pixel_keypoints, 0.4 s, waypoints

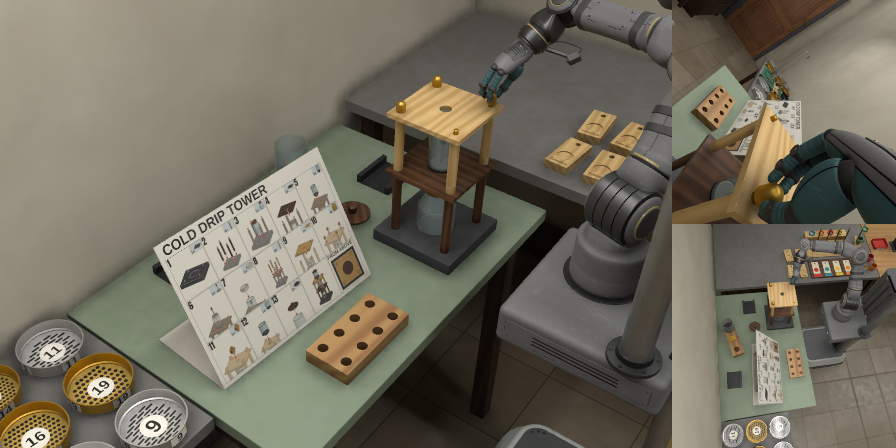R 315 -260 1705, -28 67 68, -80 23 -55, 15, tips 13 24 104, 20 52 106, 6 52 106. Base. Camera 1237, -1 -77 -63

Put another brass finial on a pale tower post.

R679239503658310501651312505t501507498i499497499m500496498 B500500500
